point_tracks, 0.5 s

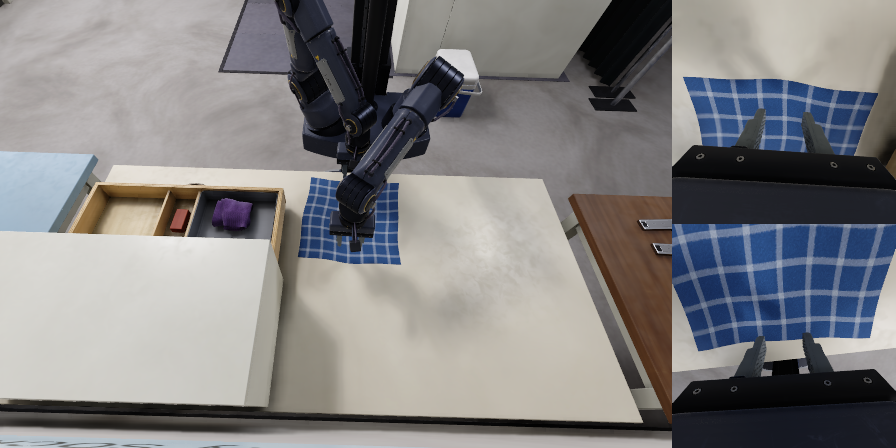R 57 -155 985, -2 52 86, -100 -7 2, 46. L 39 51 859, -2 52 86, -100 -7 2, 46. Base. Camera 824, 2 -52 -85
0: (355.8, 147.5, 0.882)
1: (363.2, 175.4, 0.984)
2: (342.6, 174.1, 0.986)
10: (351.7, 218.4, 0.757)
11: (337.2, 240.3, 0.860)
12: (360.6, 242.0, 0.859)
base: (0.000, 0.000, 0.000)

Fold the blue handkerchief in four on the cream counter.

0: (355.4, 154.3, 0.907)
1: (362.6, 180.9, 1.008)
2: (342.6, 179.6, 1.010)
10: (351.5, 224.0, 0.782)
11: (337.3, 244.7, 0.885)
12: (360.1, 246.4, 0.884)
